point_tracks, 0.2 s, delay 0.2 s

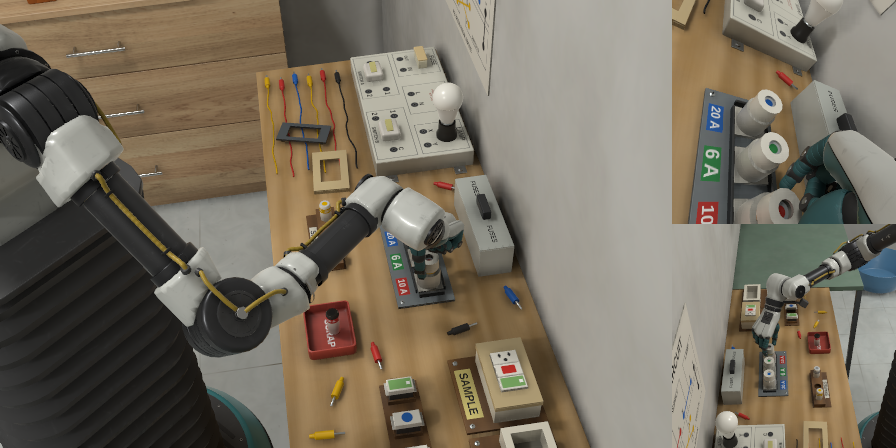R 157 62 1387, 8 72 69, 39 -66 64, 27, tips 15 17 125, 15 76 125, 6 43 74, -10 40 66, -21 39 59. Base. Camera 1093, -7 -71 -70
0: (426.7, 207.8, 1.303)
1: (422.3, 268.7, 1.371)
2: (431.0, 249.6, 1.402)
3: (0.015, 0.017, 0.125)
4: (0.015, 0.076, 0.125)
5: (0.006, 0.043, 0.074)
6: (-0.010, 0.040, 0.066)
7: (-0.021, 0.039, 0.059)
base: (0.000, 0.000, 0.000)

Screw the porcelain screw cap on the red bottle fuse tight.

0: (428.3, 207.8, 1.302)
1: (433.2, 268.2, 1.369)
2: (422.8, 249.5, 1.402)
5: (0.006, 0.044, 0.074)
